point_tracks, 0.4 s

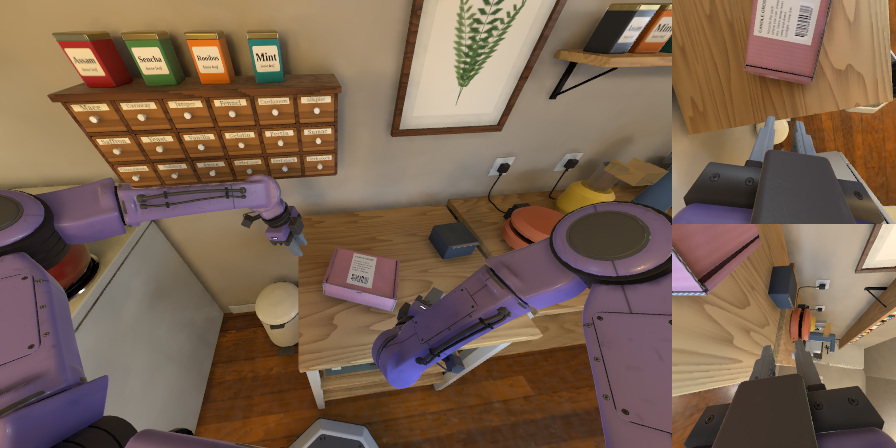R 248 190 562, 65 -27 72, 9 -90 -42, 30. L -105 66 640, 27 64 71, -25 77 -59, 26. Base. Camera 665, 0 -73 -69
0: (414.9, 327.2, 0.477)
1: (430.9, 306.1, 0.573)
2: (436.4, 290.8, 0.552)
10: (279.1, 218.4, 0.554)
11: (295.2, 252.9, 0.626)
12: (300.8, 239.5, 0.654)
base: (0.000, 0.000, 0.000)

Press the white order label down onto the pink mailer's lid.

0: (415.0, 327.2, 0.477)
1: (431.0, 306.1, 0.573)
2: (436.5, 290.8, 0.552)
10: (276.8, 217.3, 0.556)
11: (292.6, 252.7, 0.626)
12: (298.9, 238.2, 0.656)
